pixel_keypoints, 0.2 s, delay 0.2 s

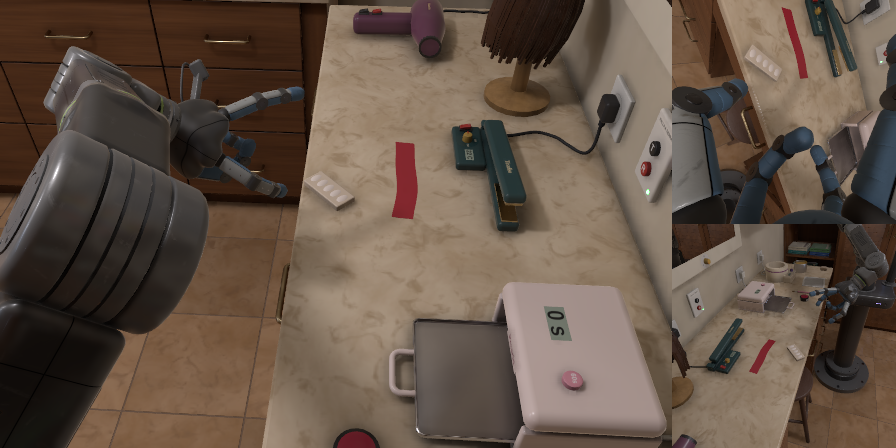R -108 -81 860, 65 26 71, 50 57 -66, 105, tips 0 -61 146, 113 0 129, 0 61 146, 21 0 108. Camera 691, 0 -72 -70

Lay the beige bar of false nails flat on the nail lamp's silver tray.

R407390609442381596490443614i502500498m500500500r500500490
